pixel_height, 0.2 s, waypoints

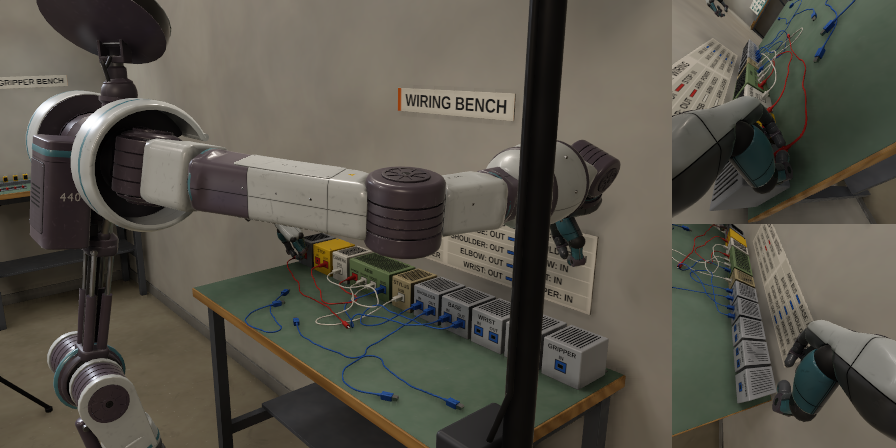R 488 435 1234, 20 98 -1, 4 0 100, 14, tips 24 34 133, 26 83 136, 9 55 93. L -148 704 2083, 24 95 18, -64 2 77, 0, tips 24 -44 133, 27 -70 135, 9 -56 79. Base. Camera 739, 0 27 96, 100 2 0

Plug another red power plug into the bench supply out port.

R570261304500500500499t500499500i499499500m500500500 L298257035500500500500t501490496i502511494m500501500 B500500500
